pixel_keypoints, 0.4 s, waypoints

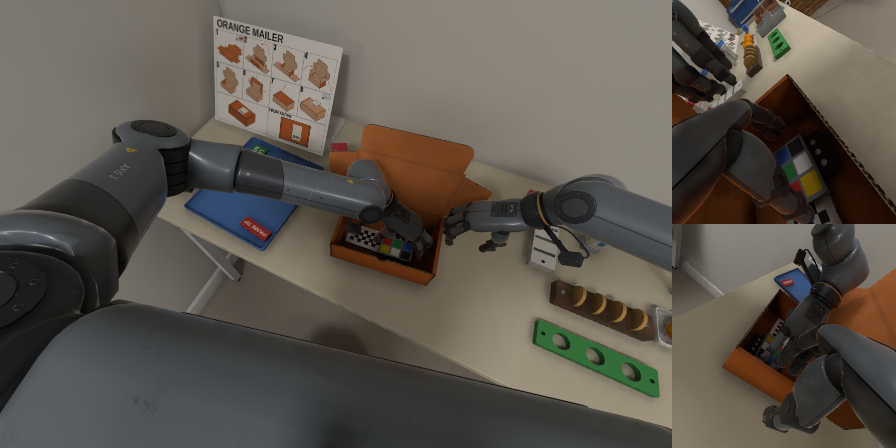R 283 39 598, 0 49 87, -93 -31 18, 52, tips 16 13 124, 27 81 125, 6 82 125, -16 81 121. L 157 52 697, 3 48 87, -95 -27 18, 94, tips 16 9 123, 29 -102 124, 6 -102 124, -13 -40 67. Base. Camera 672, 0 -50 -87

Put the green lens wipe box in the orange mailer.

R657482499647534499613518499t500500500i500500500m500500500r500500500 L571466382537500400584514407t500500500i500500500m500500501r500500500 B500500500
